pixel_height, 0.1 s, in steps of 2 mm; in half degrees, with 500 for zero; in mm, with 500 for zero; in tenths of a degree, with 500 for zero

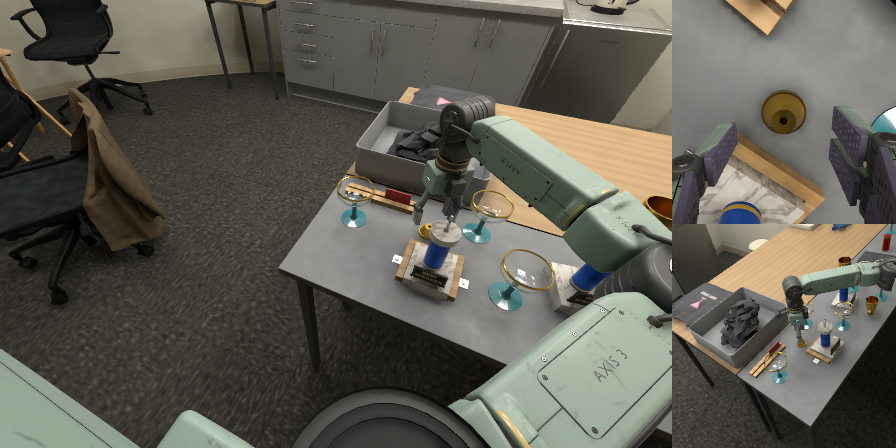R 233 510 493, 0 100 0, 98 0 22, 70. Base. Camera 1338, 0 74 67, 100 0 0

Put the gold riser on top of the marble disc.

R432217409 B500500500
